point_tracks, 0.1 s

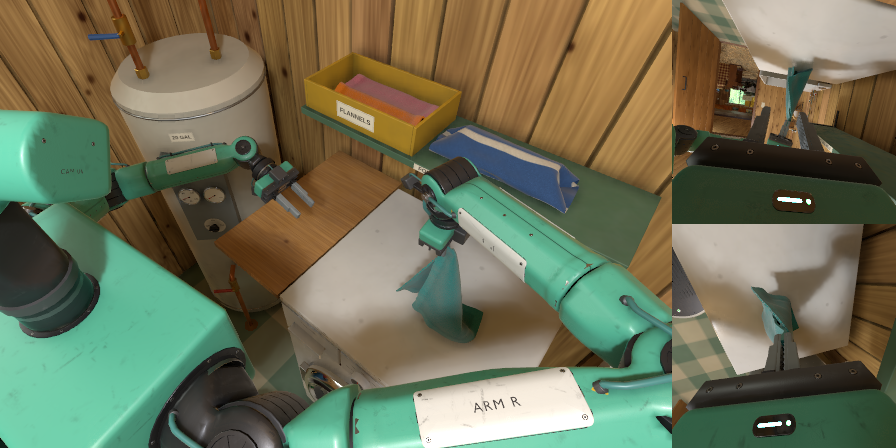R 218 49 782, 17 54 83, 63 -70 33, 3. L -84 -42 973, 71 69 -14, 65 -58 48, 40. Base. Camera 899, -3 -66 -75
0: (446.0, 214.4, 0.682)
1: (438.8, 251.2, 0.778)
2: (444.8, 243.2, 0.785)
10: (269.2, 174.7, 0.990)
11: (309.9, 199.8, 0.988)
12: (293.5, 213.1, 0.959)
base: (0.000, 0.000, 0.000)

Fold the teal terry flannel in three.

0: (439.8, 200.6, 0.662)
1: (432.0, 241.7, 0.756)
2: (437.5, 234.7, 0.763)
10: (269.2, 174.9, 0.990)
11: (310.0, 200.0, 0.988)
12: (293.5, 213.3, 0.959)
